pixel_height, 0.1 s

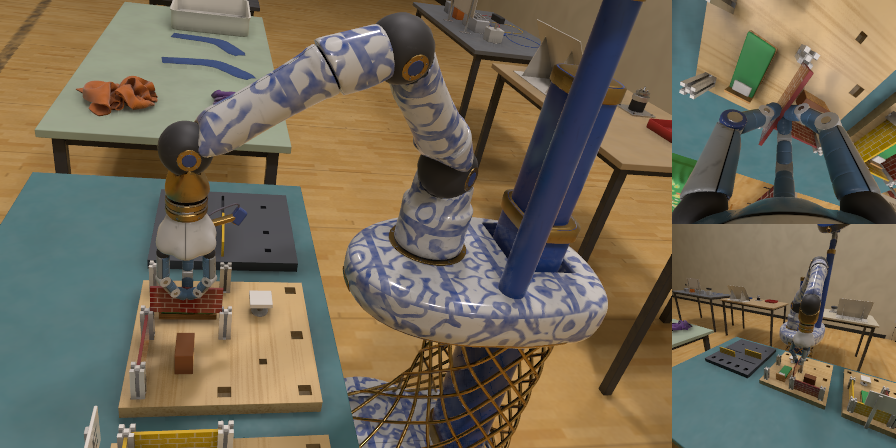R -153 591 725, 1 100 5, 17 4 -98, 1, tips 0 -12 146, 5 4 146, -5 4 146. Base. Camera 692, 8 51 86, 99 -15 0

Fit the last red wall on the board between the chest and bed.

R187291097500500500504t500516492i483489488m517490487 B500500500
